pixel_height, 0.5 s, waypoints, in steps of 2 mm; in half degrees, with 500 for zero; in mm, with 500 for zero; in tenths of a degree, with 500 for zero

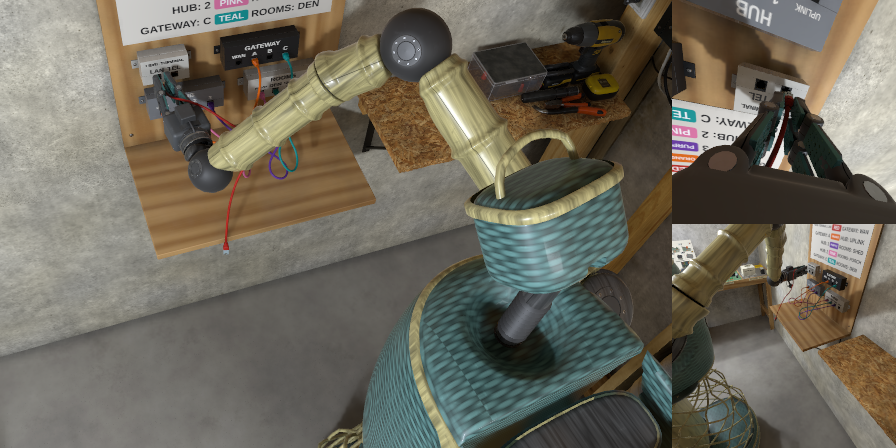R -225 1099 1063, -50 -6 87, -87 1 -50, 12. Base. Camera 2260, 10 82 56, 99 -12 0

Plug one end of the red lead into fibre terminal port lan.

R161080581500500500488 B500500500
